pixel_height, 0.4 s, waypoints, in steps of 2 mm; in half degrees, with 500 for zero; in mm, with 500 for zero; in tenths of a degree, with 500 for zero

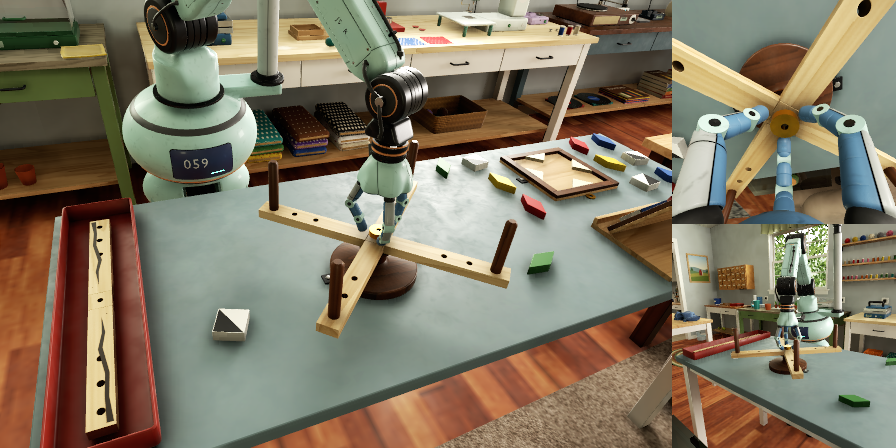R 108 494 685, 0 100 -1, 93 0 -36, 41, tips 0 -29 146, 24 14 146, -25 14 146. Base. Camera 1371, 4 58 81, 100 -6 0

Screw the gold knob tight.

R377228439501444500482t500509497i488494496m512494496 B499500500
